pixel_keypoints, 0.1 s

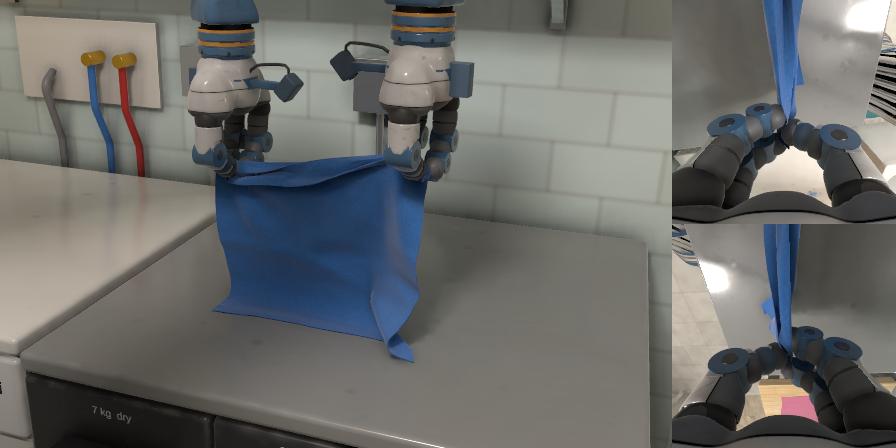R 78 -59 775, -2 94 33, 44 -29 85, 0, tips 0 -8 109, 17 8 112, -16 7 112. L -116 -67 871, -1 94 33, -44 29 -85, 0, tips 0 9 109, 16 -7 111, -16 -8 112. Camera 1252, 1 -94 -35

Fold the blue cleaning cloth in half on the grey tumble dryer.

R593258538583439537590432536t500504497i498496497m501496497 L401276532401436535411429534t500494496i499505497m501505497
